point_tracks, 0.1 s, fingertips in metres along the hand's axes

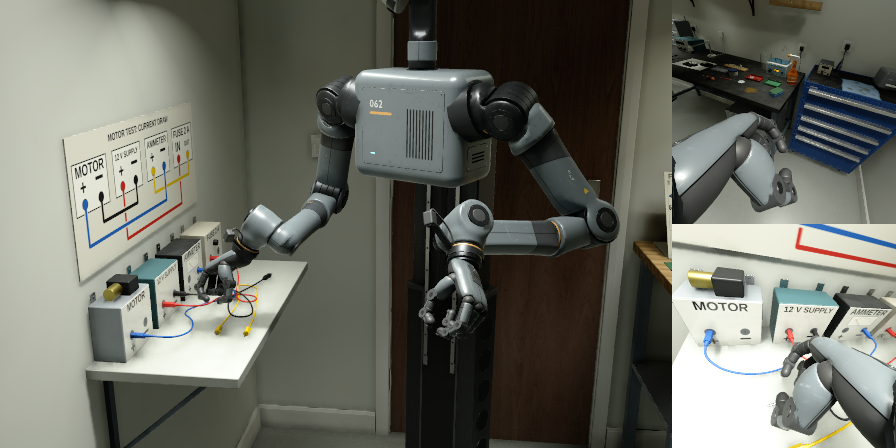R -284 186 1638, -13 98 -12, -76 -2 65, 11, tips 17 27 108, 26 65 109, 6 44 75, -13 40 67. L 165 182 1179, -60 80 -1, -49 -35 80, 12, tips 17 -27 107, 26 -66 109, 6 -43 75, -13 -40 67. Base. Camera 1611, -1 -96 -27
0: (220.6, 251.8, 1.652)
1: (217.4, 303.4, 1.628)
2: (208.7, 302.1, 1.648)
3 thumb: (0.017, 0.027, 0.108)
4 index: (0.026, 0.065, 0.109)
5 middle: (0.006, 0.044, 0.075)
6 ring: (-0.013, 0.040, 0.067)
10: (476.2, 274.4, 1.181)
11: (427.8, 327.2, 1.192)
12: (439.0, 336.2, 1.167)
13 thumb: (0.017, -0.027, 0.107)
14 index: (0.026, -0.066, 0.109)
15 middle: (0.006, -0.043, 0.075)
16 ring: (-0.013, -0.040, 0.067)
base: (0.000, 0.000, 0.000)

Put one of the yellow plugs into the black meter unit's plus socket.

0: (223.8, 254.6, 1.666)
1: (222.4, 305.9, 1.644)
2: (212.4, 304.7, 1.661)
10: (476.1, 274.6, 1.181)
11: (427.7, 327.4, 1.192)
12: (439.0, 336.4, 1.167)
16 ring: (-0.013, -0.040, 0.066)
